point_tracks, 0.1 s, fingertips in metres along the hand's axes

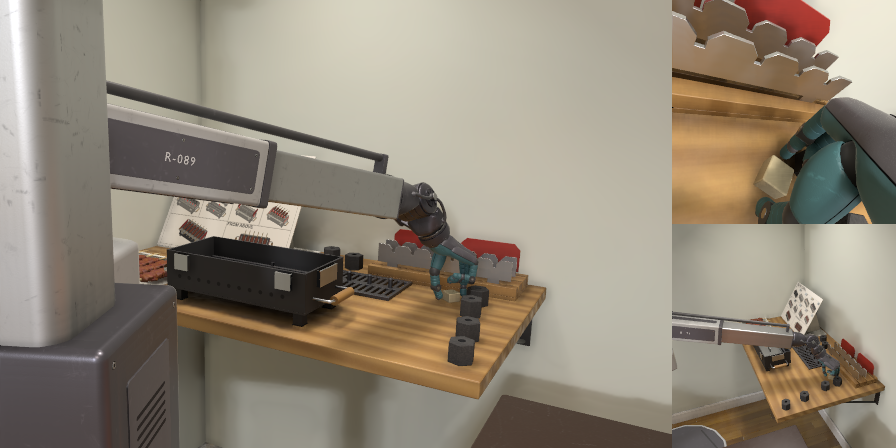R 247 145 1355, -3 98 20, 92 -5 38, 24, tips 15 18 122, 15 77 123, 6 37 87, -9 31 78, -18 32 70. Base. Camera 427, 3 -98 -20
0: (454.7, 235.9, 1.331)
1: (441.9, 291.8, 1.346)
2: (459.6, 289.9, 1.363)
3 thumb: (0.015, 0.018, 0.122)
4 index: (0.015, 0.077, 0.123)
5 middle: (0.006, 0.037, 0.087)
6 ring: (-0.009, 0.031, 0.078)
7 little: (-0.018, 0.032, 0.070)
base: (0.000, 0.000, 0.000)

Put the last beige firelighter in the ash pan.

0: (454.7, 235.8, 1.331)
1: (443.5, 291.4, 1.348)
2: (457.9, 290.0, 1.362)
3 thumb: (0.015, 0.024, 0.122)
4 index: (0.015, 0.069, 0.123)
5 middle: (0.006, 0.036, 0.086)
7 little: (-0.017, 0.032, 0.070)
